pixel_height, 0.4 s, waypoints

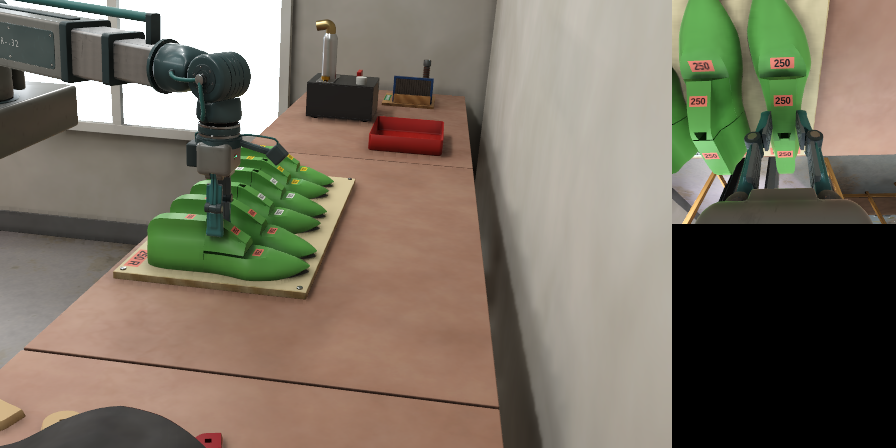R -162 405 1118, 0 100 0, -14 0 -99, 30. Camera 493, 2 33 94, 100 -5 0

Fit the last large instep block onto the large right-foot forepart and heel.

R218226080500500500521
